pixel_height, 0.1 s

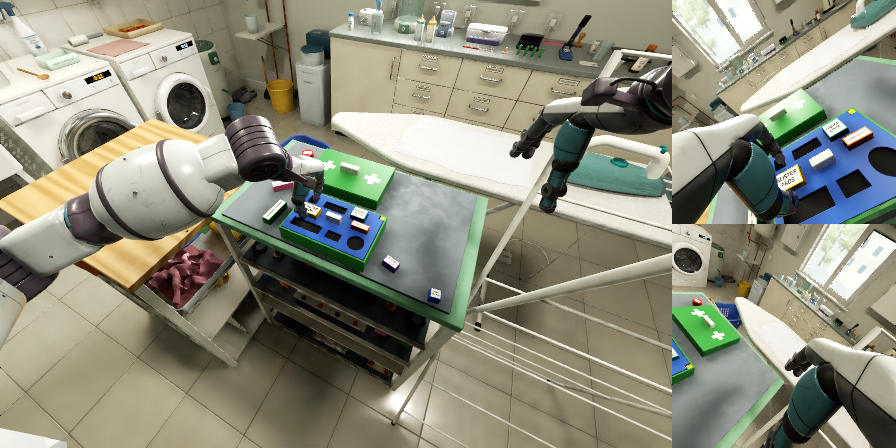R 348 299 367, 0 100 0, 14 0 99, 119, tips 21 -14 152, 30 130 154, 6 130 155. L -66 483 476, 0 100 -1, -42 -1 -91, 31, tips 21 -22 153, 22 -93 155, 9 -54 87. Camera 575, 0 77 64, 100 0 0

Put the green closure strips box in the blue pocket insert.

R533172277 L308201097500500500516t500512500i500489500m499499505
